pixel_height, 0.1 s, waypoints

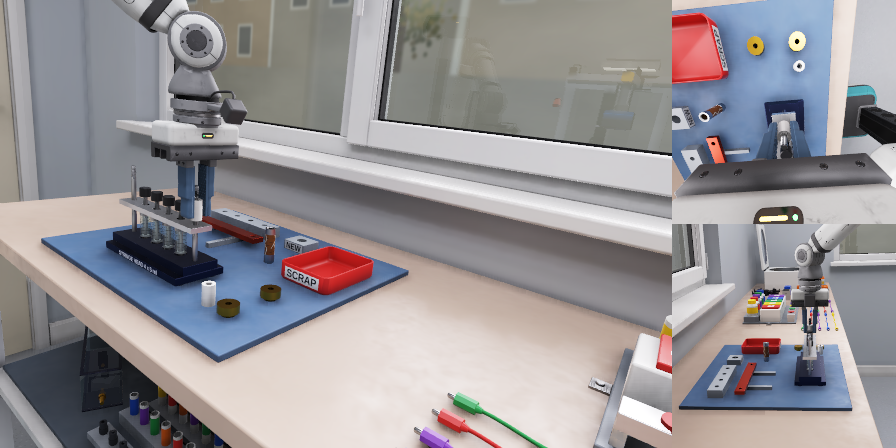R -187 163 623, 0 100 0, -62 0 -78, 17. Base. Camera 284, 3 26 97, 99 -10 0

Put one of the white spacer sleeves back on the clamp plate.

R195212114500499499495 B500500500
